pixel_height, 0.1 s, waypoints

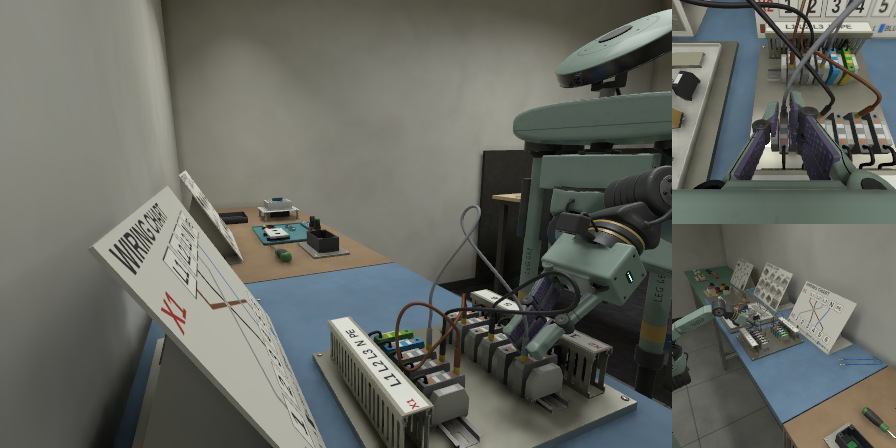R 230 218 374, -71 64 -28, -36 0 93, 14. Base. Camera 307, 0 19 98, 100 2 0

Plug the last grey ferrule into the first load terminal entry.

R530337089501500499503 B500500500
